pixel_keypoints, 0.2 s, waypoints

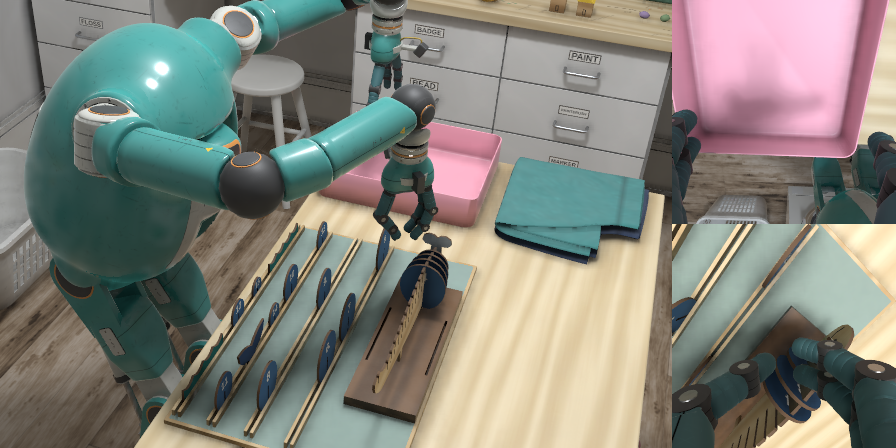R 115 10 1609, -1 82 58, 91 -23 34, 12, tips 0 -15 145, 12 14 147, -12 15 146. L 94 -255 1921, -3 82 57, -34 52 -78, 126, tips 0 75 145, 12 -74 147, -12 -74 147. Base. Camera 1062, 4 -82 -57

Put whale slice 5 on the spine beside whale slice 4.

R565409516550498517572496513t500501500i500500500m500500500 L549228500 B500500500
